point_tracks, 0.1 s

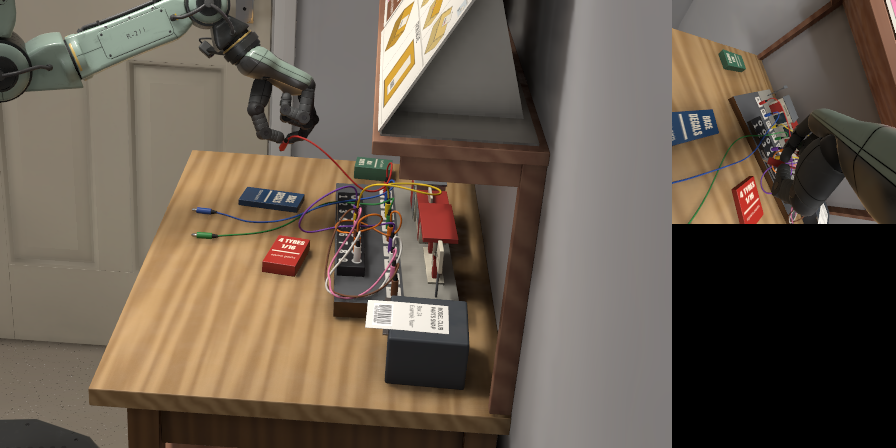R -80 -133 1868, 7 100 3, 96 -7 27, 0, tips 22 42 129, 26 65 131, 8 54 76, -13 52 67. Camera 866, 5 -90 -44
0: (282.1, 71.3, 1.865)
1: (281.3, 143.6, 1.866)
2: (293.0, 143.0, 1.871)
3: (0.022, 0.042, 0.129)
4: (0.026, 0.065, 0.131)
5: (0.008, 0.054, 0.076)
6: (-0.013, 0.052, 0.067)

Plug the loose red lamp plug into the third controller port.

0: (310.0, 83.7, 1.885)
1: (313.5, 153.1, 1.864)
2: (325.0, 152.3, 1.869)
3: (0.023, 0.049, 0.126)
4: (0.027, 0.057, 0.127)
6: (-0.013, 0.052, 0.068)
